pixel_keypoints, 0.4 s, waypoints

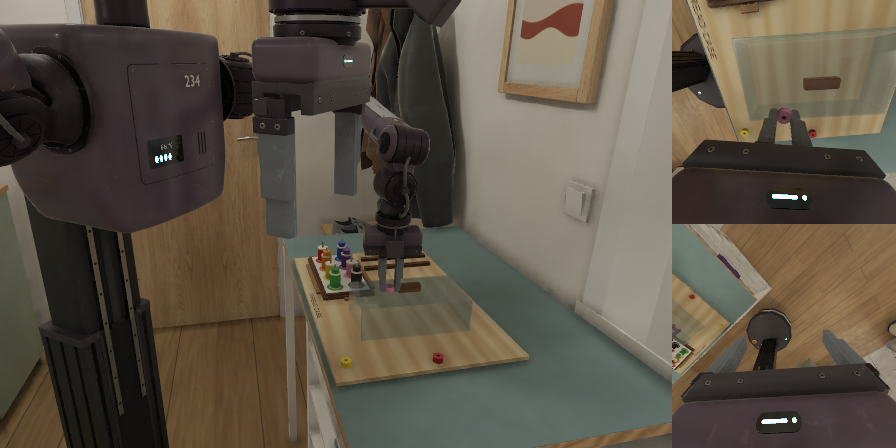R -15 -21 382, -1 94 34, -40 31 -87, 110. L 110 123 950, -1 94 33, 100 0 3, 19. Base. Camera 559, 1 -94 -34

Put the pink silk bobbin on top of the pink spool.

R481226503511432502443495503 L537490597540565594531565594
